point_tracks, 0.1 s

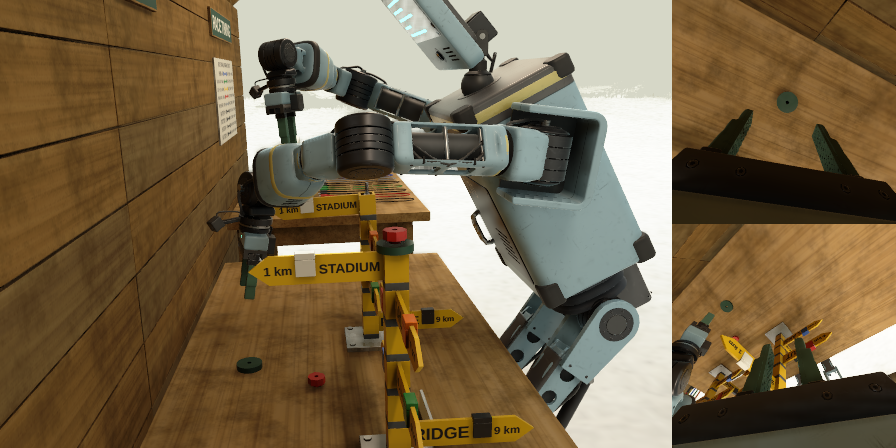R -113 -195 1490, 12 98 18, 35 -21 91, 28. L -185 131 1288, -14 97 18, -24 -21 95, 78. Base. Camera 610, -4 -97 -23
0: (281.7, 92.0, 1.468)
1: (284.1, 143.3, 1.468)
2: (292.5, 141.4, 1.512)
10: (253.2, 229.9, 1.266)
11: (244.0, 278.6, 1.334)
12: (249.1, 293.1, 1.241)
base: (0.000, 0.000, 0.000)

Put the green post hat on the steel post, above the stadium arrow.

0: (281.7, 92.2, 1.468)
1: (284.0, 143.4, 1.468)
2: (292.4, 141.6, 1.512)
10: (266.7, 258.1, 1.290)
11: (250.9, 302.0, 1.359)
12: (250.1, 318.7, 1.264)
